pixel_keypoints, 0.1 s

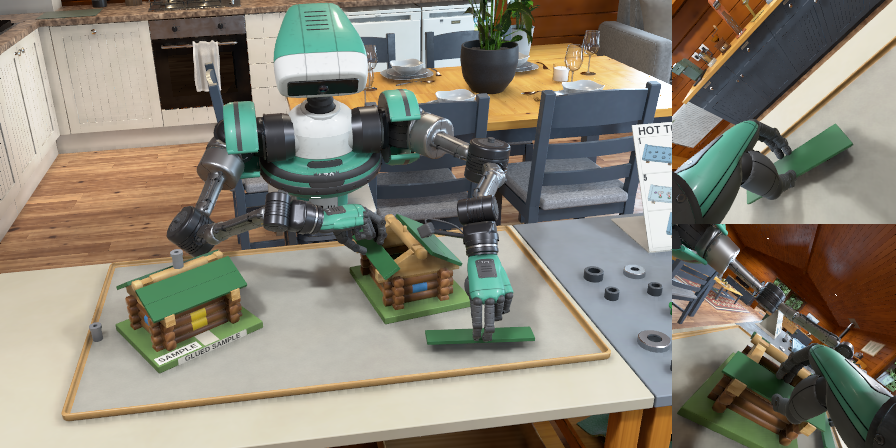R 69 42 1515, 54 69 48, 79 -61 -2, 23, tips 15 29 124, 24 66 125, 7 68 125, -10 42 56, -22 42 51. L 267 195 1355, 5 90 43, -4 -42 90, 23, tips 15 -29 124, 23 -66 124, 7 -68 125, -10 -43 56, -22 -42 51. Base. Camera 1627, -4 -90 -42

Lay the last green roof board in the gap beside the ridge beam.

R501465499522537499542514499t500493500i500507501m500505500r500498506l500498505 L639544494635621491638634501t501494498i500502500m500504499r500500500l500500500 B500500500
